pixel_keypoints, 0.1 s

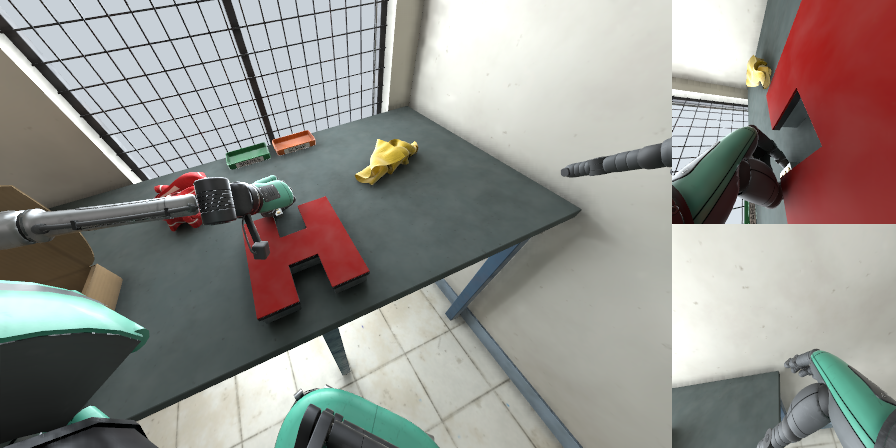R 323 -64 243, 3 -11 99, 100 -9 -4, 96, tips 15 -12 123, 21 106 124, 4 106 125, -13 107 122, -28 104 102. L -148 -35 571, -26 20 94, -80 50 -33, 6, tips 15 -31 124, 15 -60 126, 7 -44 65, -10 -43 57, -21 -42 52. Base. Head 22 36. Camera 408, -9 -65 -75

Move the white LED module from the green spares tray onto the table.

R931360504 L442456506438482506445477502t501492498i501508498m500500499r499500499l500500500 B500500500
